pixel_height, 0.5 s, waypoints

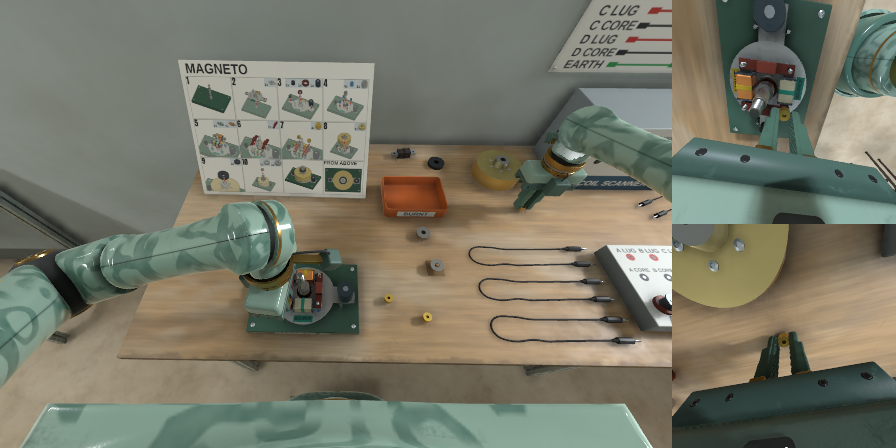R 463 516 422, 0 100 0, 100 0 -2, 15. L -90 466 164, 0 100 0, -12 0 -99, 15. Base. Head 0 55. Camera 538, 0 82 57, 100 0 0

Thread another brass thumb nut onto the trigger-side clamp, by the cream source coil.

R523203021500500500485 L284297068501545500515 B500500500
